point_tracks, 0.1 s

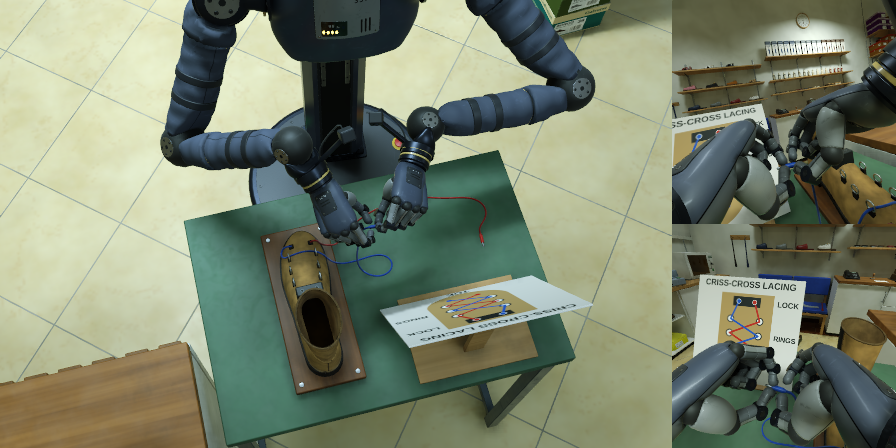R 67 10 1550, 61 35 71, 13 84 -53, 5, tips 18 33 107, 18 62 108, 6 43 74, -10 40 66, -21 39 60. L 78 10 1546, -49 80 35, -13 -47 87, 0, tips 18 -38 106, 19 -54 108, 7 -45 63, -10 -43 56, -22 -42 51. Base. Camera 1589, -1 -40 -92
0: (331.3, 205.3, 1.465)
1: (369.4, 222.9, 1.557)
2: (371.5, 234.0, 1.544)
3: (0.018, 0.033, 0.107)
4: (0.018, 0.062, 0.108)
5: (0.006, 0.043, 0.074)
6: (-0.010, 0.040, 0.066)
7: (-0.021, 0.039, 0.060)
10: (409.5, 176.2, 1.504)
11: (375.4, 226.0, 1.555)
12: (377.3, 231.1, 1.537)
13: (0.018, -0.038, 0.106)
14: (0.019, -0.054, 0.108)
15: (0.007, -0.045, 0.063)
16: (-0.010, -0.043, 0.056)
17: (-0.022, -0.042, 0.051)
base: (0.000, 0.000, 0.000)

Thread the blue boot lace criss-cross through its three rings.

0: (331.4, 205.2, 1.465)
1: (369.7, 223.6, 1.556)
2: (371.5, 233.1, 1.545)
3: (0.018, 0.037, 0.106)
4: (0.018, 0.058, 0.108)
6: (-0.010, 0.040, 0.065)
10: (409.7, 176.2, 1.504)
11: (375.6, 226.0, 1.555)
12: (377.5, 231.1, 1.538)
13: (0.019, -0.045, 0.103)
14: (0.020, -0.046, 0.103)
15: (0.007, -0.045, 0.064)
16: (-0.010, -0.043, 0.057)
17: (-0.022, -0.042, 0.052)
